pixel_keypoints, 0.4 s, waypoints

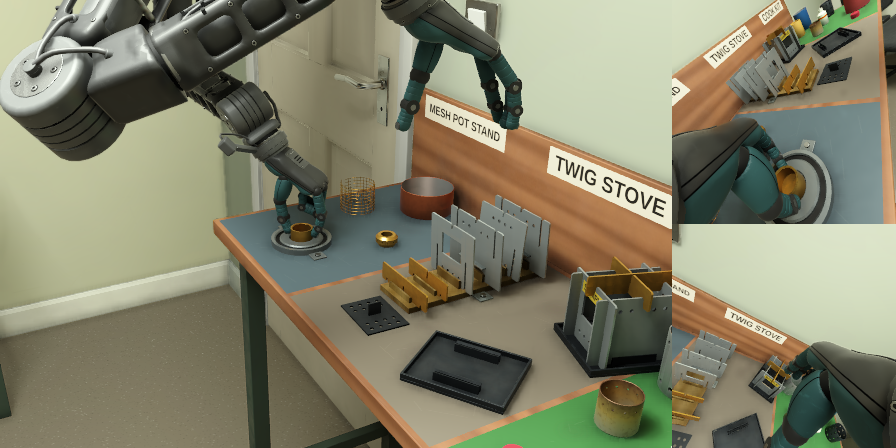R 134 -121 853, 0 91 42, 98 -9 20, 96, tips 15 -12 123, 21 106 124, 4 106 125, -13 107 122. L -57 8 1283, -1 91 42, -96 -13 26, 20, tips 15 -21 124, 16 -68 125, 6 -44 63, -10 -42 56. Base. Camera 571, 0 -91 -42

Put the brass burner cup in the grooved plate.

R623179500 L465405499459502498473505501t500496499i500504499m500500500r500500500 B500500500
